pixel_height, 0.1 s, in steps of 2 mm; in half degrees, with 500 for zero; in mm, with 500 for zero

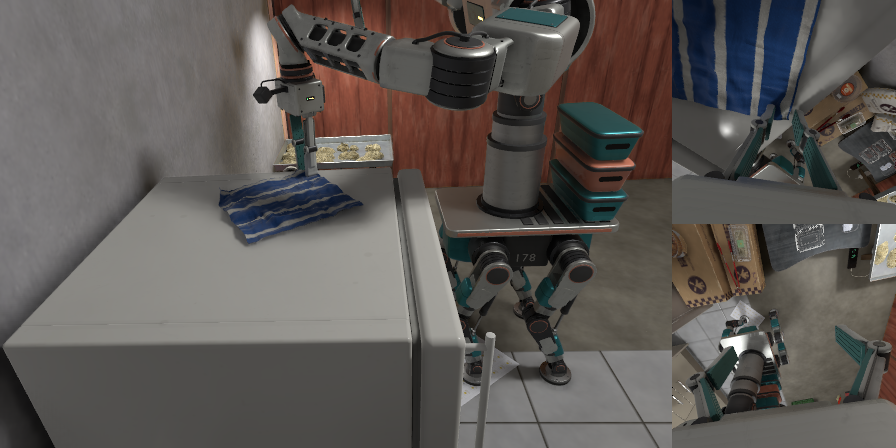R 69 191 1654, 15 99 -1, 6 0 100, 144. L -89 364 958, 0 100 0, -50 0 86, 30. Camera 1238, -3 47 88, 100 7 0

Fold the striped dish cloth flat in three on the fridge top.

R361032524500500500501 L306166434500500500500
